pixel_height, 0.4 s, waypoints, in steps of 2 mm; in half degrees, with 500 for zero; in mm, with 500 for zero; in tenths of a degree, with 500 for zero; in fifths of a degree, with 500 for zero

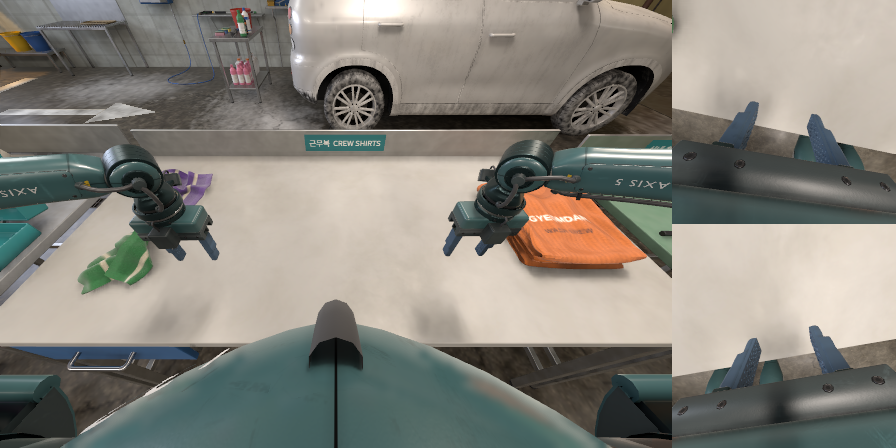R 274 406 294, 0 100 1, 100 0 2, 60. L -294 409 285, 0 100 0, 100 0 2, 61. Base. Head 0 48. Camera 1392, 0 74 67, 100 0 0

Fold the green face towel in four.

R463248493500500500501 L196253491500500500501 B495566500 E499500
